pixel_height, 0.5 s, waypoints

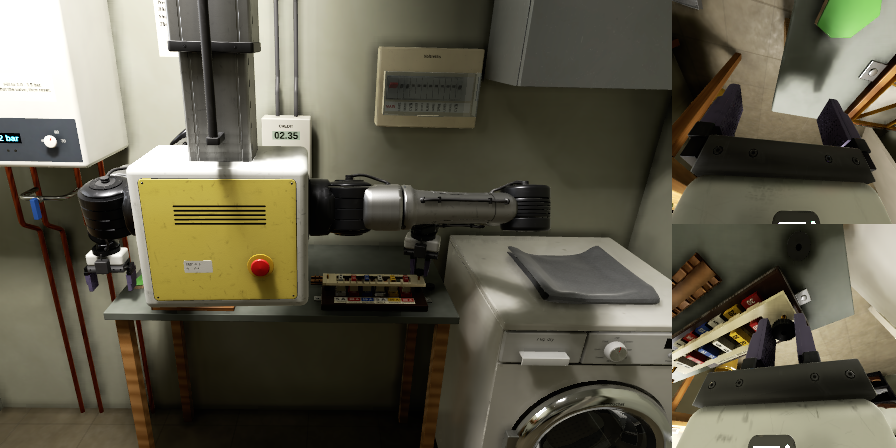R 256 603 1173, 0 100 0, 95 0 -31, 26. L -612 643 1120, 0 100 0, 100 0 6, 94. Base. Camera 698, 1 37 93, 100 -2 0

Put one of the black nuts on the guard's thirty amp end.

R419270088500500500491 L112283055 B500500500
